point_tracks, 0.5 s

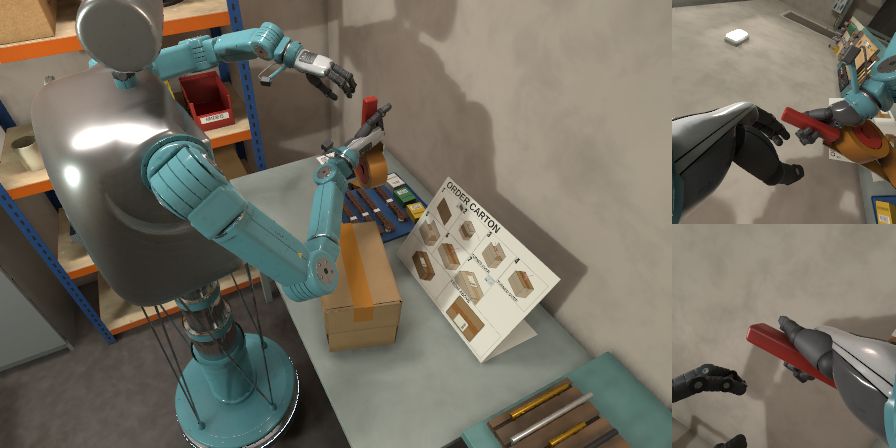R 79 -303 1076, -6 -94 33, 100 -7 -2, 0, tips 65 96 78, 22 41 76, 4 41 68. L 13 -332 1067, 63 53 57, -65 -6 76, 44, tips 15 -17 124, 21 -76 125, 4 -77 125. Base. Camera 1795, -2 -72 -70
0: (369.6, 146.6, 1.037)
1: (361.6, 105.8, 1.076)
2: (369.4, 105.2, 1.076)
3: (0.065, 0.096, 0.078)
4: (0.022, 0.041, 0.076)
5: (0.004, 0.041, 0.068)
10: (309.0, 57.6, 0.999)
11: (331.9, 95.3, 1.092)
12: (348.5, 90.7, 1.043)
13: (0.015, -0.017, 0.124)
14: (0.021, -0.076, 0.125)
15: (0.004, -0.077, 0.125)
base: (0.000, 0.000, 0.000)

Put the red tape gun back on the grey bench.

0: (369.7, 146.3, 1.036)
1: (361.6, 105.7, 1.076)
2: (369.4, 105.1, 1.076)
3: (0.065, 0.096, 0.079)
4: (0.023, 0.042, 0.069)
5: (0.005, 0.043, 0.062)
10: (325.8, 48.4, 0.885)
11: (347.3, 81.0, 0.995)
12: (361.4, 90.6, 0.952)
13: (0.015, -0.018, 0.124)
